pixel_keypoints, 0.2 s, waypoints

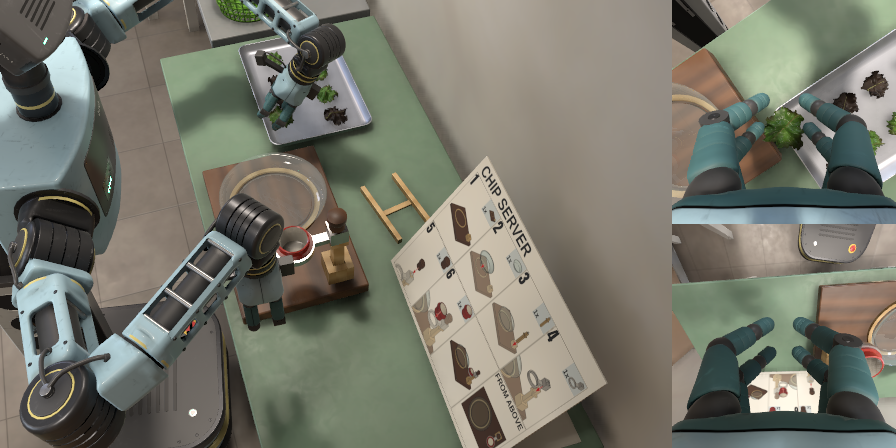R -113 130 1136, -1 58 82, -25 -79 56, 18, tips 19 -17 131, 19 17 131, -19 17 131, -19 -17 131. L -127 -233 1513, -46 40 80, 29 -78 56, 29, tips 19 23 131, 19 -23 131, -19 -31 131, -19 31 131. Base. Camera 1200, 1 -58 -81

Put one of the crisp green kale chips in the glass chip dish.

R420563500429641500424609500t500500500m500500500r500501500 L450317462428354463421377464t500500500i500501500m500503499r500497499 B500500500
